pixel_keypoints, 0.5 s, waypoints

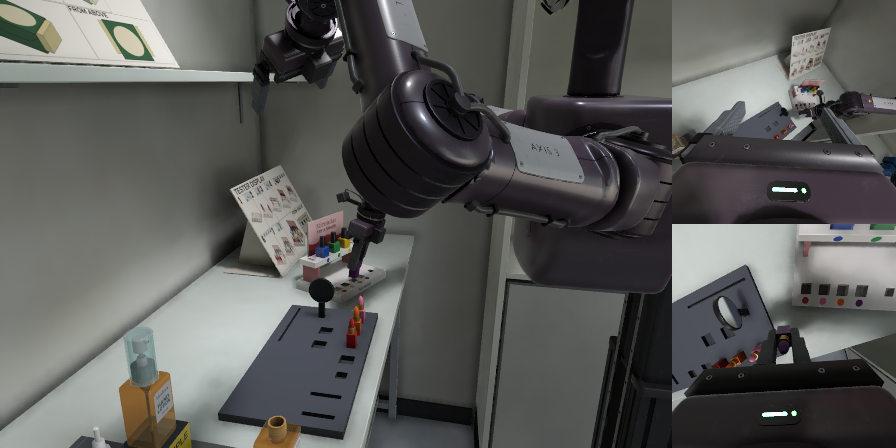R 48 98 1172, -26 90 35, 49 -18 85, 19. L -72 -208 745, -27 38 88, 78 -45 43, 110. Base. Camera 559, 0 -96 -29

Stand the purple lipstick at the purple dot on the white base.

R531490601519552606526547597 L470219500486282500419323500 B500500500
